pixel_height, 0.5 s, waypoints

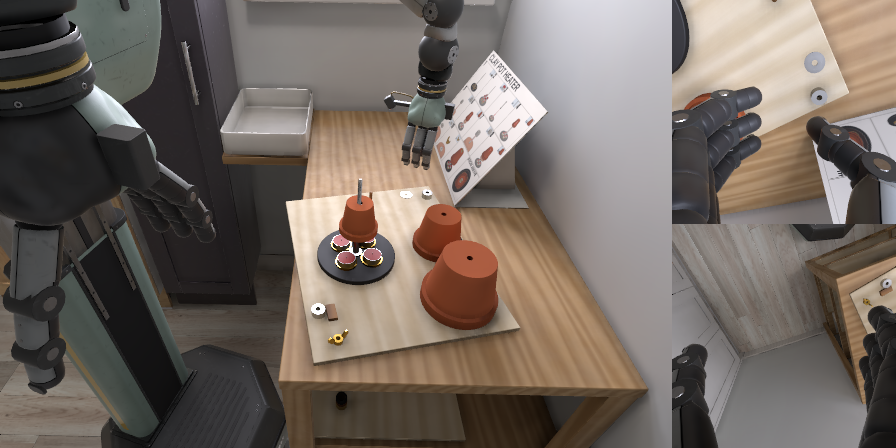R -156 232 208, 0 100 0, 30 0 95, 126, tips 0 -75 145, 23 74 147, 0 74 147, -23 74 147. L 200 484 826, -2 100 -2, 40 3 92, 37, tips 0 28 145, 23 -26 147, 0 -27 147, -23 -27 146. Base. Camera 642, 1 64 77, 100 -1 0

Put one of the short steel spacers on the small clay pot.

R124280410500500500500t500500500i500500500m500500500 L429177068500446499500t500501500i500500500m500500500r500500500 B500500500
